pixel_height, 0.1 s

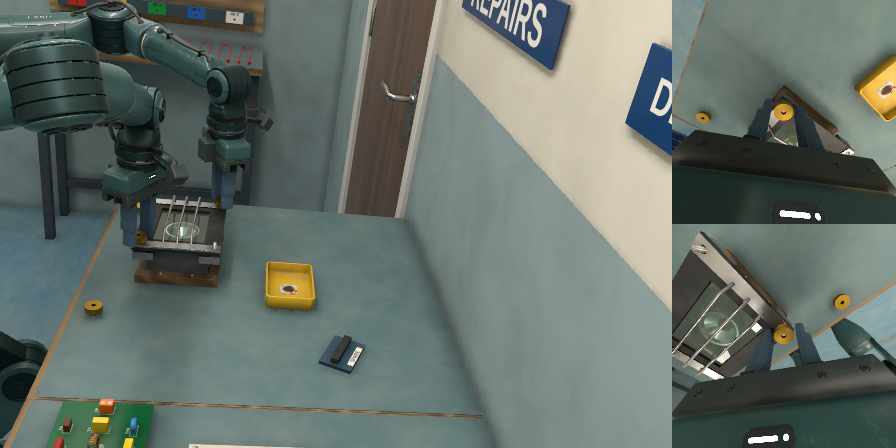R -245 532 934, -1 100 0, -39 0 -92, 32. L -138 532 1100, 0 100 -1, 52 -1 -86, 33. Base. Camera 623, 6 45 89, 99 -13 0

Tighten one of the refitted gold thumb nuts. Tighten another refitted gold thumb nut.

R137233089500442500500 L221197090500442501500 B500500500
